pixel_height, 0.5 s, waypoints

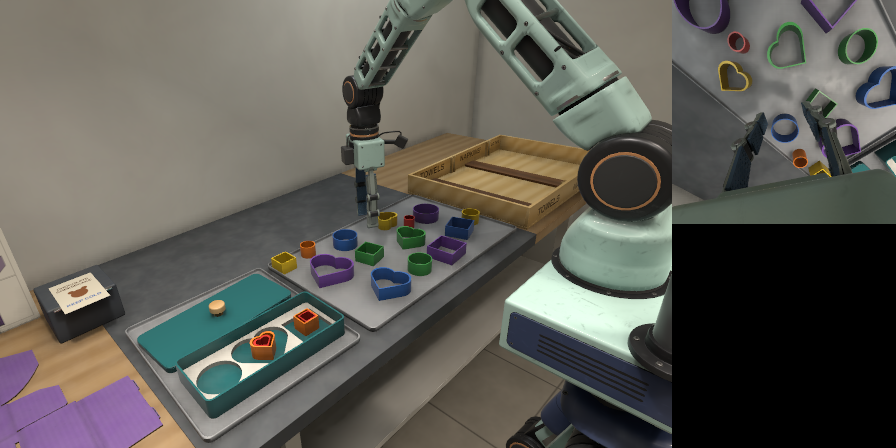R 48 448 955, 1 100 -1, 26 -1 -97, 63. Base. Camera 535, -2 44 90, 100 6 0

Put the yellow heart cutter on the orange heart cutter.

R383202070501535500500
